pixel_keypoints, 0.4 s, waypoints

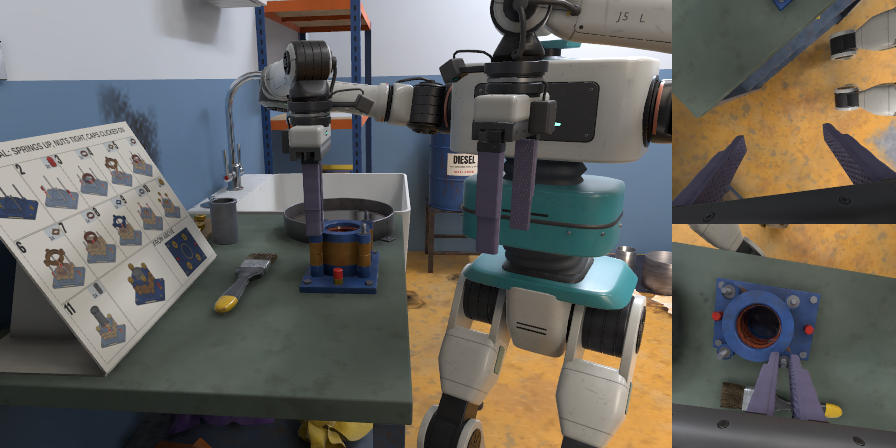R -35 4 853, 3 96 27, -11 27 -96, 15. L 210 8 646, 2 96 27, 60 -23 77, 106. Base. Camera 331, -2 -96 -27

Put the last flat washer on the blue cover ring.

R475393500481496508475508491 B500500500
